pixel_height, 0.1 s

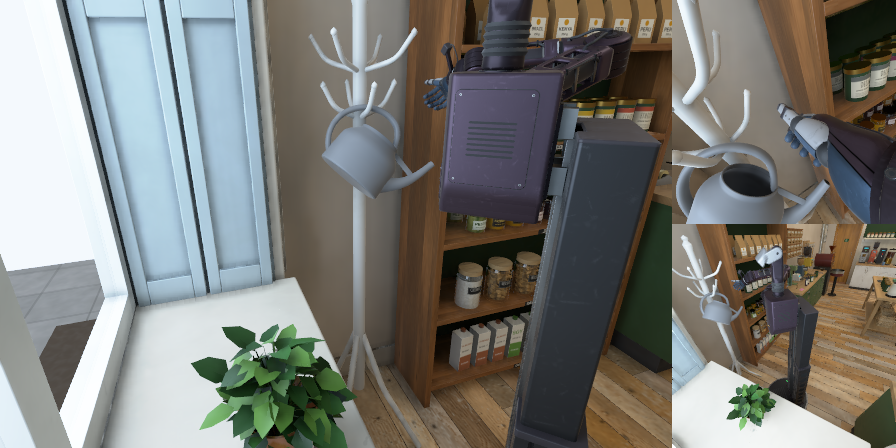R 243 102 1198, -79 54 29, 41 11 91, 0, tips 54 80 67, 19 68 88, 4 71 93, -11 66 89, -26 57 77. Camera 657, -1 37 93, 100 2 0

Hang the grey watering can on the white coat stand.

done
